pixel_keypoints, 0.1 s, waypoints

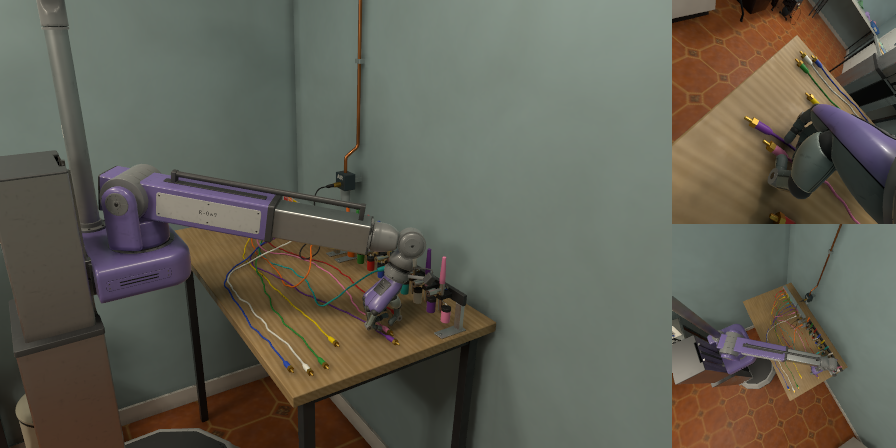R 124 262 1340, 15 85 50, -86 36 -36, 6, tips 17 30 104, 18 65 105, 7 37 87, -8 31 78, -18 32 70. Base. Camera 742, 0 -93 -36

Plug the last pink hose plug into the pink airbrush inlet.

R543603504551655502545660504t499500500i500500500m500500500r500500500l500500501 B500500500
